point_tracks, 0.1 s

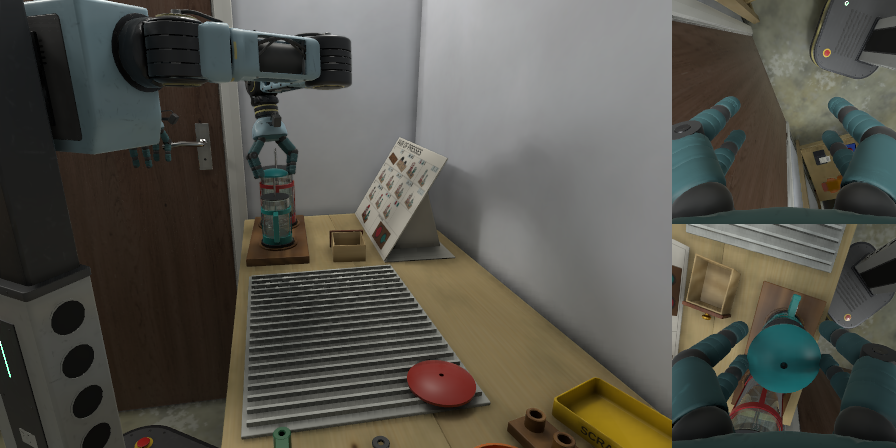R -156 -135 1084, 13 99 8, -91 15 -39, 64, tips 19 -40 131, 19 40 131, -19 43 131, -19 -43 131. L -515 -180 1194, 1 95 32, -17 31 -93, 80, tips 19 48 131, 19 -48 131, -19 -48 131, -19 48 131. Base. Camera 1201, -1 -95 -32
0: (267.2, 122.7, 1.074)
1: (289.4, 168.5, 1.100)
2: (257.7, 171.8, 1.067)
3: (0.019, -0.040, 0.131)
4: (0.019, 0.040, 0.131)
5: (-0.019, 0.043, 0.131)
6: (-0.019, -0.043, 0.131)
10: (145.4, 114.8, 1.155)
11: (141.2, 161.9, 1.147)
12: (161.5, 155.8, 1.240)
13: (0.019, 0.048, 0.131)
14: (0.019, -0.048, 0.131)
15: (-0.019, -0.048, 0.131)
16: (-0.019, 0.048, 0.131)
base: (0.000, 0.000, 0.000)

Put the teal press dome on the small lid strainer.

0: (267.5, 124.1, 1.075)
1: (289.8, 169.8, 1.101)
2: (258.0, 173.2, 1.068)
5: (-0.019, 0.009, 0.124)
6: (-0.019, -0.008, 0.124)
10: (145.4, 114.8, 1.155)
11: (141.1, 162.0, 1.147)
12: (161.6, 155.7, 1.240)
